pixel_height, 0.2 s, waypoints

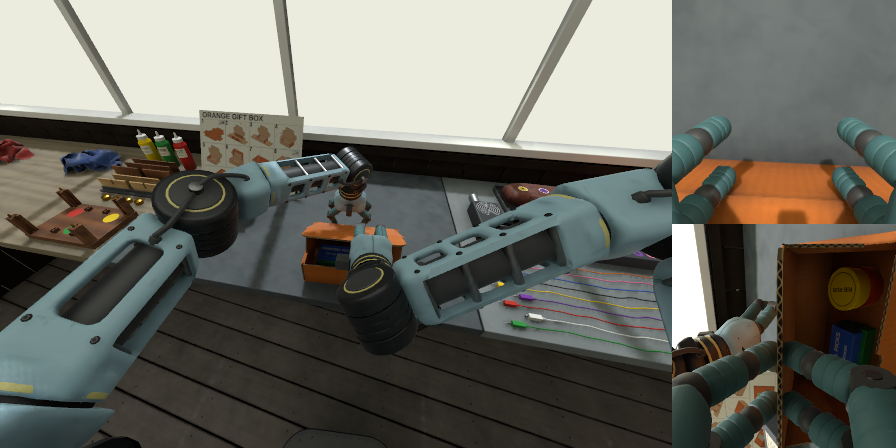R 63 334 302, 9 50 86, -5 87 -50, 0, tips 19 -9 130, 19 5 130, -19 4 129, -19 -9 130. L 39 451 511, 2 94 33, 100 1 -10, 65, tips 18 41 131, 19 -41 131, -19 -40 131, -19 41 131. Base. Head 6 43. Camera 533, 0 68 73, 100 0 0

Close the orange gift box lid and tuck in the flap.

R366246184524500498501t500510495i500484491m500486492r500518490 L348217080500500500501t500501500i500500500m500499500r500500500 B500500500
